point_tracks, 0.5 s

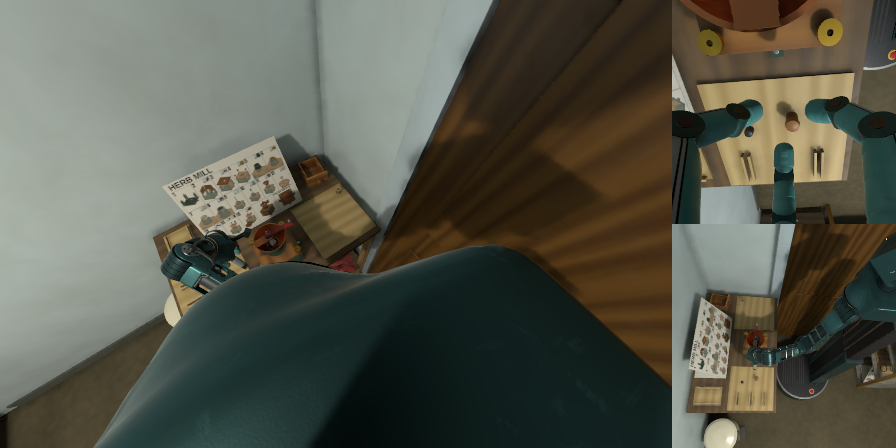R -328 118 730, 3 43 90, 0 90 -43, 41, tips 0 -29 152, 25 14 153, -25 14 152. Base. Camera 1681, 0 -45 -89
0: (215.6, 246.9, 0.622)
1: (236.2, 250.3, 0.744)
2: (232.7, 268.4, 0.717)
3: (0.000, -0.029, 0.152)
4: (0.025, 0.014, 0.153)
5: (-0.025, 0.014, 0.152)
base: (0.000, 0.000, 0.000)

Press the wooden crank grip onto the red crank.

0: (203.7, 271.4, 0.667)
1: (224.4, 271.5, 0.788)
2: (219.7, 289.2, 0.761)
4: (0.025, 0.014, 0.152)
